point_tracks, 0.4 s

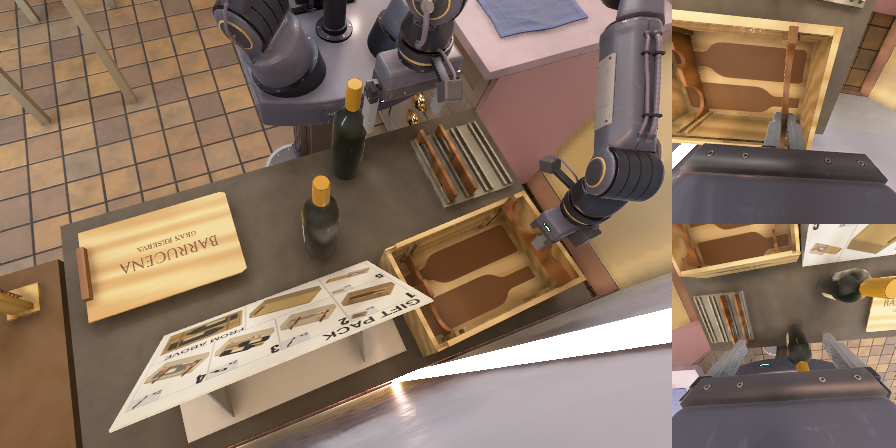R 109 -178 629, -4 40 92, -94 30 -17, 110. L 391 33 735, -2 45 89, 91 -35 20, 8. Base. Camera 1625, 4 -40 -92
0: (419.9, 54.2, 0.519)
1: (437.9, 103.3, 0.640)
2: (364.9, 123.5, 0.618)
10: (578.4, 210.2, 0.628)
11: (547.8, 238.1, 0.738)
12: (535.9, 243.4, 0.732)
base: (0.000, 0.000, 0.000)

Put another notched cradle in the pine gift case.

0: (419.9, 54.1, 0.519)
1: (437.9, 103.3, 0.640)
2: (364.9, 123.4, 0.618)
10: (572.8, 214.2, 0.641)
11: (541.5, 240.7, 0.751)
12: (533.0, 244.5, 0.748)
